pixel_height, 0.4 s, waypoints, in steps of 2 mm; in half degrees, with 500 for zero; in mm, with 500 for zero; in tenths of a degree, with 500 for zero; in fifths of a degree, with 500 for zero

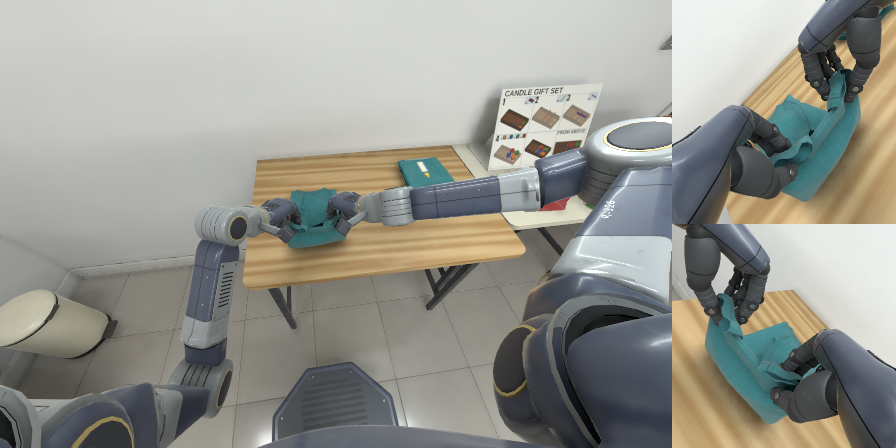R 0 508 393, -19 98 7, -57 -17 80, 1, tips 16 40 123, 21 56 126, 4 56 125, -13 51 122, -28 52 109. L -115 506 377, 16 98 13, -33 18 -93, 2, tips 17 -40 123, 22 -57 126, 4 -57 125, -13 -52 122, -28 -54 109. Base. Head -8 52. Camera 1439, 0 79 61, 100 0 0

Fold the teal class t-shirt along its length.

R335223466500500500499t501514495i499489496m500494498r500499500l500500500 L293227467500500500498t500486495i499511496m500505498r500500500l500500500 B500500500
